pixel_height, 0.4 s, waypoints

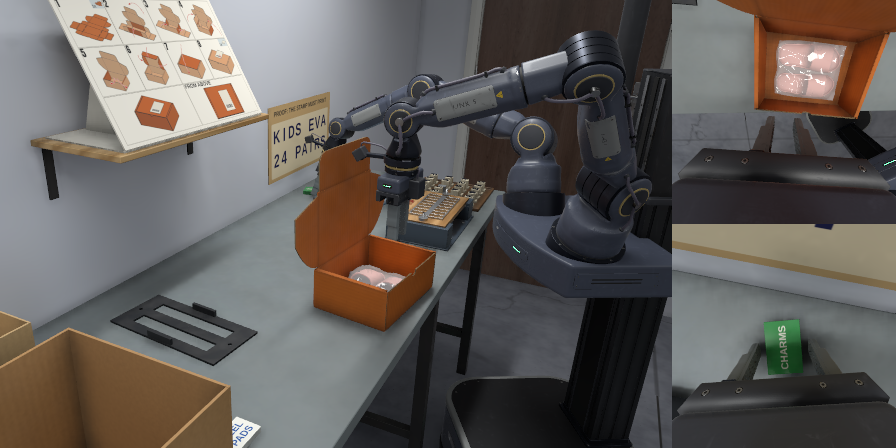R -44 596 1834, -34 94 5, 16 0 99, 68. L 135 421 1041, 0 100 0, 52 0 85, 26. Base. Camera 613, 1 37 93, 100 -3 0

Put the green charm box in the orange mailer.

R316187017500500500478 B500500500
